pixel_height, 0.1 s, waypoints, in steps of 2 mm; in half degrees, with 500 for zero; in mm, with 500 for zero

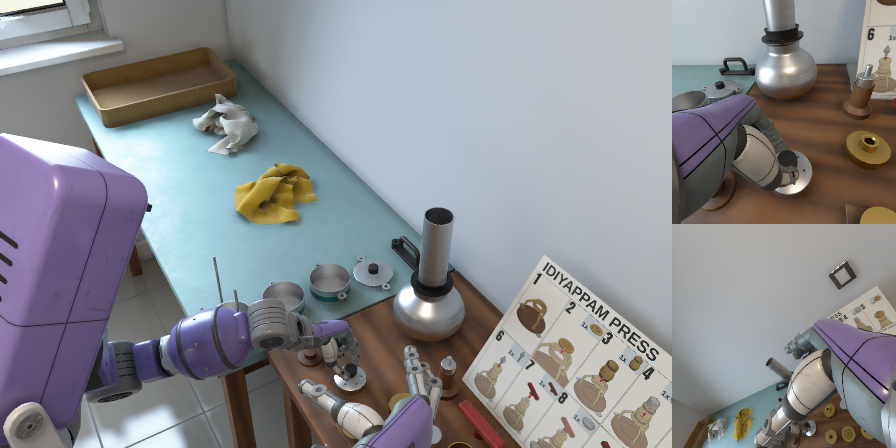R 21 542 423, -36 23 90, 93 5 36, 96, tips 15 -12 123, 21 106 124, 4 106 125, -13 107 122. L 14 992 791, 38 90 -22, -52 1 -85, 9, tips 15 -29 124, 15 -63 125, 6 -44 72, -10 -41 64. Camera 1855, -1 63 78, 100 1 0

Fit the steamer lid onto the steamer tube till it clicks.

R362372657500500500500 L349366433501500499491t503471489i506528487m500500497r500500497
